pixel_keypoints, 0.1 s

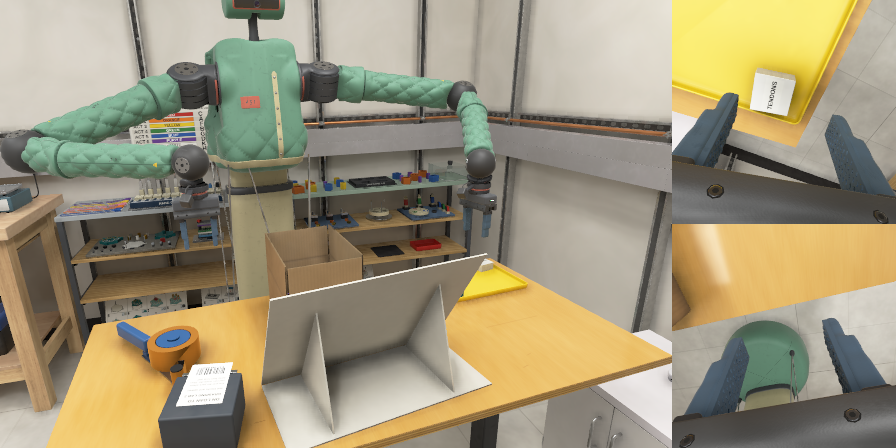R -350 48 1116, 3 95 30, -95 12 -28, 60. L 437 18 1346, 3 95 30, -44 -26 86, 70. Base. Camera 570, -3 -95 -30

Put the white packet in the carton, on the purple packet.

R359459500 L655456519641505521664518517 B500500500
